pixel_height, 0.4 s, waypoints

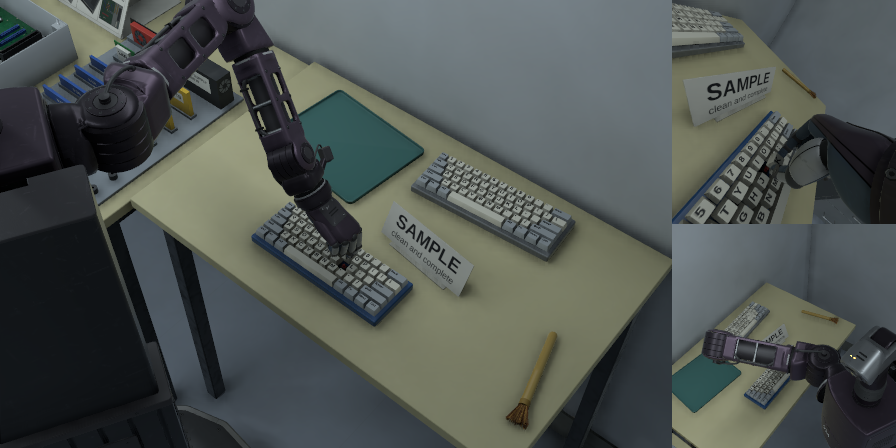R -15 1192 948, 0 100 1, 77 1 -63, 4, tips 13 28 104, 13 52 105, 5 37 55, -8 35 49, -18 34 45. Base. Camera 1260, -2 76 65, 100 2 0

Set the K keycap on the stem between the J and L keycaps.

R341256054499503500496t500507498i501493498m500500500r500500500l500500500 B500500500
